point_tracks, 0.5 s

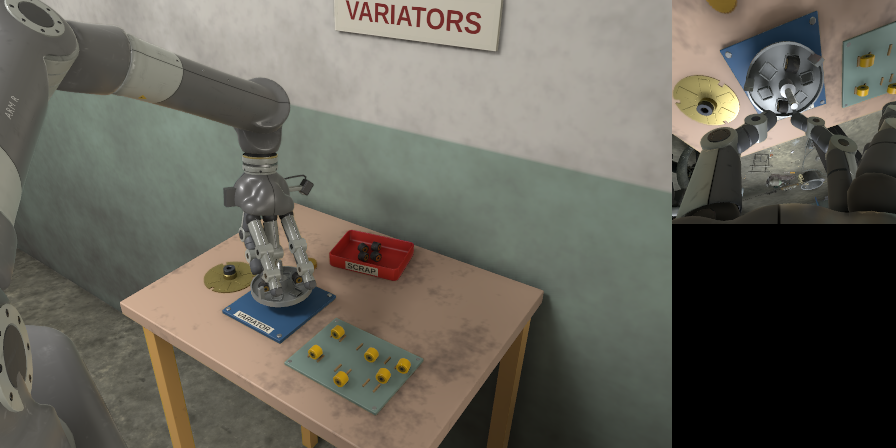R -133 77 1023, -3 95 30, 51 27 -81, 18, tips 0 -22 176, 30 124 157, 0 19 178, -30 125 157. Camera 665, -3 -86 -50
0: (259.9, 201.3, 0.987)
1: (256.5, 262.6, 1.039)
2: (265.3, 269.6, 1.008)
3: (0.000, -0.022, 0.176)
4: (0.030, 0.124, 0.157)
5: (0.000, 0.019, 0.178)
6: (-0.030, 0.125, 0.157)

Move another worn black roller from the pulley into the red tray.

0: (260.2, 205.9, 0.991)
1: (256.2, 266.8, 1.042)
2: (265.1, 274.0, 1.011)
4: (0.030, 0.125, 0.157)
5: (0.000, 0.020, 0.178)
